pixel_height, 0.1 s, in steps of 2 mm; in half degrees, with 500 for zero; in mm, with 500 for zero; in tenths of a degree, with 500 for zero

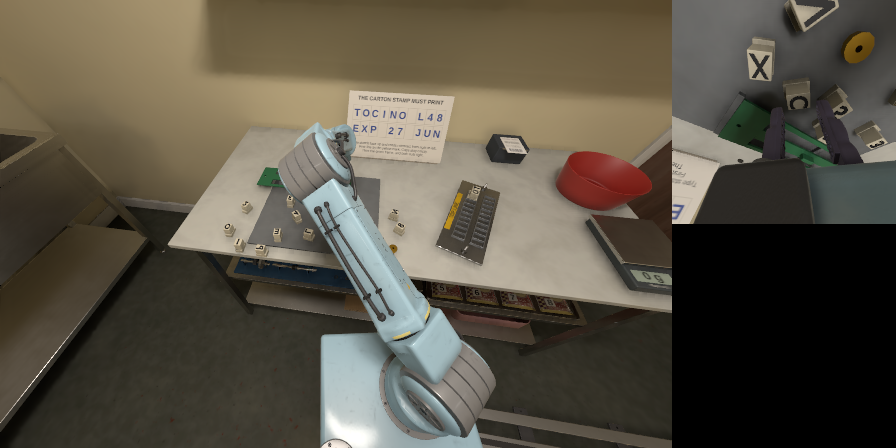R 9 581 621, 0 100 0, -72 0 -69, 33. Base. Camera 1450, 0 78 63, 100 0 0

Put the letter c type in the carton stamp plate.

R338191433500503500500 B500500500
